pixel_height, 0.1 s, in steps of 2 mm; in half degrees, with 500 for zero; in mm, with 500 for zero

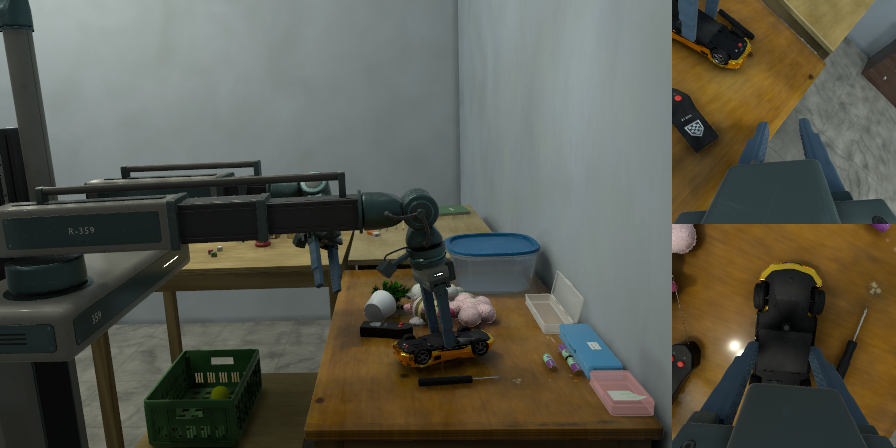R 168 424 1009, 15 99 3, 23 0 -97, 58. L -36 351 1115, 8 68 -73, -72 -46 -51, 34. Camera 1227, -1 20 98, 100 6 0

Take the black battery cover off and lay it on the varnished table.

R440330404502500491490 L327283438
